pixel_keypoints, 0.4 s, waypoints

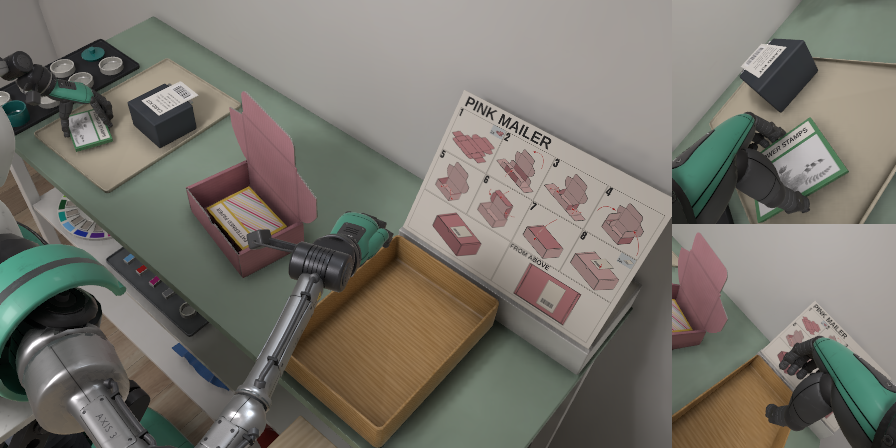R 25 52 1088, 10 46 88, 38 -84 40, 50, tips 15 14 125, 21 79 125, 4 79 125, -12 80 121, -28 82 109. L -604 -238 1705, 2 69 73, -91 31 -26, 85, tips 16 4 125, 21 -96 127, 4 -94 125, -13 -94 122, -27 -92 108. Base. Camera 1947, 0 -66 -75

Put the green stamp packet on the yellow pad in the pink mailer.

R509495499508575500522522499t500500500i500499500r500500500l500500500 L237250455233323459270308457t500480502i500503501m500509500r500504501l499497499 B500500500
